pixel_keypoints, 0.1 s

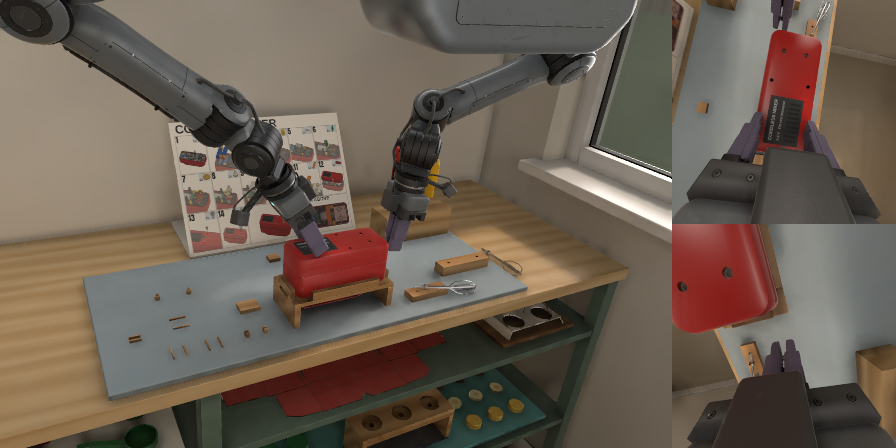R 118 40 1170, -22 90 38, -40 -43 81, 8. L -46 27 1023, 38 70 60, 46 42 -78, 60. Base. Camera 642, 7 -89 -44

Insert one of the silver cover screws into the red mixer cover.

R579423485555505476549499471 L445449501483536501465507501 B500500500
